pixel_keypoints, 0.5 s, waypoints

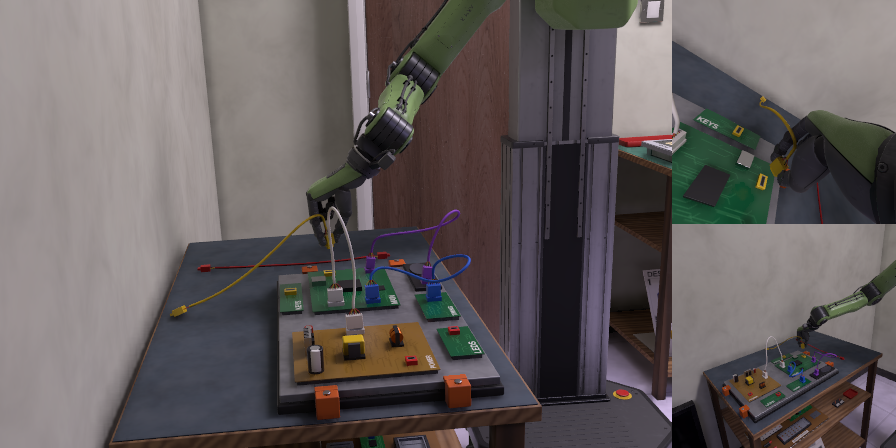R -16 23 1335, -3 96 29, -100 -4 5, 1, tips 8 34 123, 28 54 126, 6 45 62, -10 43 56. Base. Camera 1271, -5 -96 -27

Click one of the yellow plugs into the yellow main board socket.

R493409497494506497486504497t508517495i491483492m500500500r500500500 B500500500
